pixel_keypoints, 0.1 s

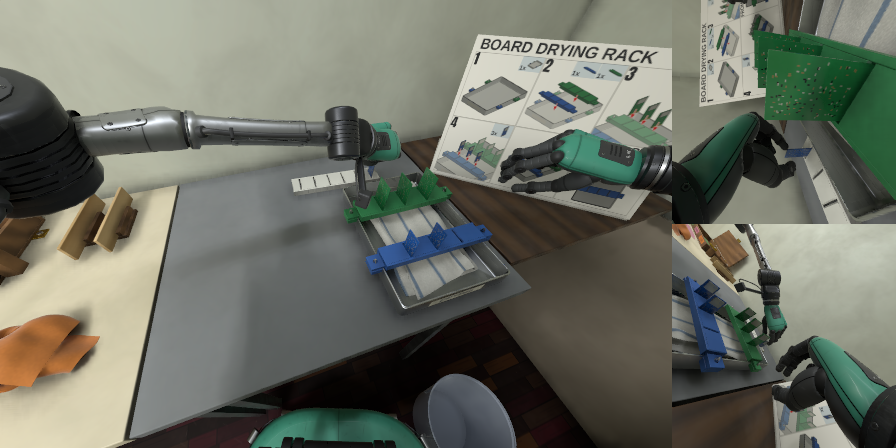R 328 -80 413, -37 15 92, -78 -59 -22, 20, tips 15 29 124, 23 64 125, 6 64 125, -10 40 66, -21 39 59. L 88 -154 542, -13 -6 99, -97 23 -12, 10, tips 15 -29 124, 15 -64 125, 6 -44 74, -10 -40 66, -21 -39 60. Base. Head 1 32. Camera 370, -1 -65 -76

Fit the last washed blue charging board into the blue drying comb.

R772391500683445501668423498t500500500i500500500m500500500r500500499l500500499 L552390537529410530538406528t500496500i500504500m500500500r500500500l500499499 B500500500
